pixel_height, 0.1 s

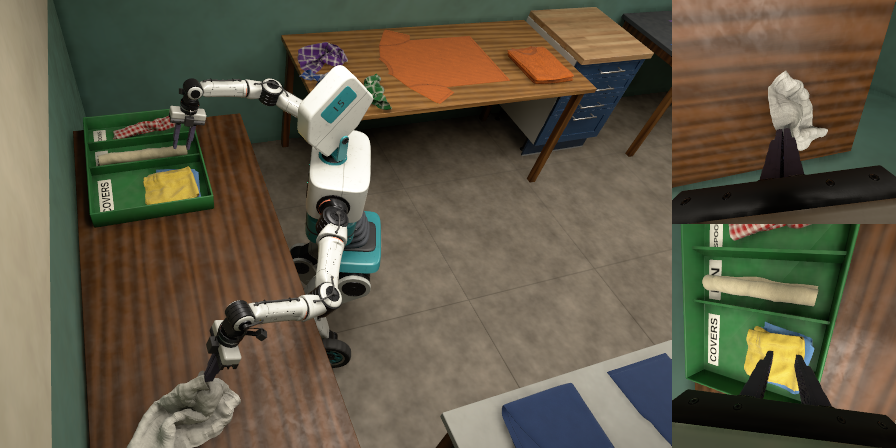R -437 1436 1625, -22 97 -12, 91 25 33, 40. L -178 1424 662, -31 93 -21, 35 -9 -93, 2. Base. Camera 1606, 9 74 66, 99 -12 0

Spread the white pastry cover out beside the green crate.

L207371198498498501499 B500500500
